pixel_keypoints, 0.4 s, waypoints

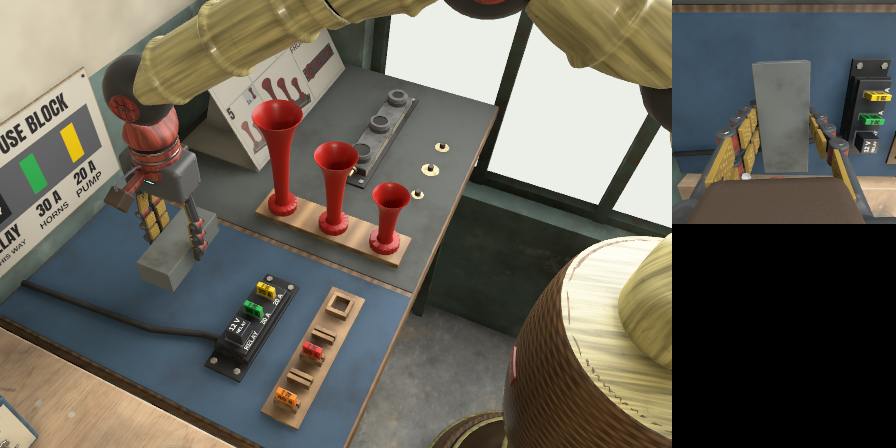R -243 27 854, -5 67 75, 92 31 -22, 55. Base. Camera 762, 3 -67 -74

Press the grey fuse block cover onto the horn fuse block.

R394495444384569448422591446 B500500500
